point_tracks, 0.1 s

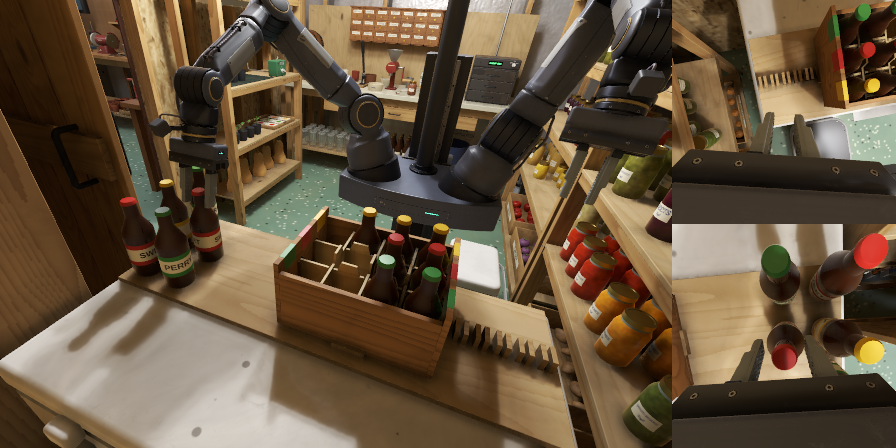R -294 -53 677, -14 94 31, -93 -24 29, 49. L 380 -47 497, -26 93 27, -80 -36 48, 23. Base. Camera 500, 5 -84 -53
0: (197.9, 140.5, 0.641)
1: (210.4, 201.5, 0.668)
2: (184.3, 194.6, 0.687)
10: (615.1, 114.6, 0.465)
11: (561.8, 188.6, 0.508)
12: (594.1, 197.2, 0.487)
base: (0.000, 0.000, 0.000)

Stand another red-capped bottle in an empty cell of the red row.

0: (198.0, 141.9, 0.643)
1: (210.4, 202.6, 0.670)
2: (184.4, 195.7, 0.689)
10: (615.2, 114.6, 0.465)
11: (561.8, 188.6, 0.508)
12: (594.2, 197.2, 0.487)
